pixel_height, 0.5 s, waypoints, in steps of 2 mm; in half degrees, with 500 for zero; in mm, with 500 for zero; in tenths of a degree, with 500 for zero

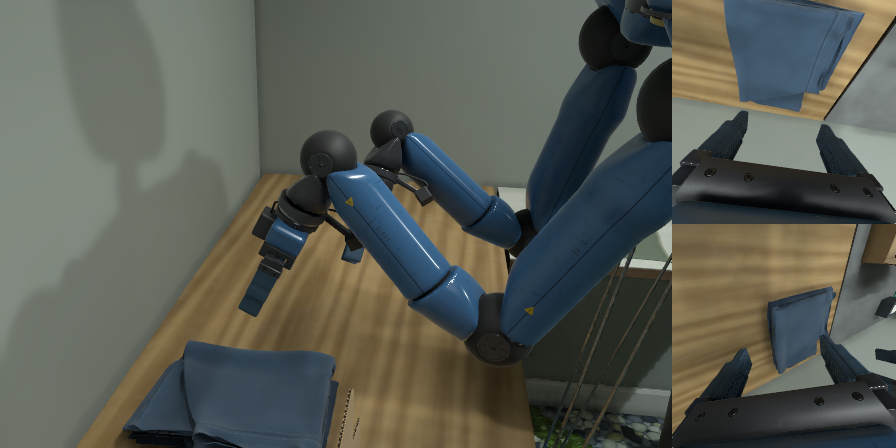R 33 545 1103, -30 83 -46, 2 -48 -88, 94. L -104 507 916, -44 90 5, -14 -1 -99, 94. Base. Camera 1546, 0 40 91, 100 -1 0

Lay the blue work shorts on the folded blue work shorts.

R353251503501499500500 L261288521501500500500 B500500500
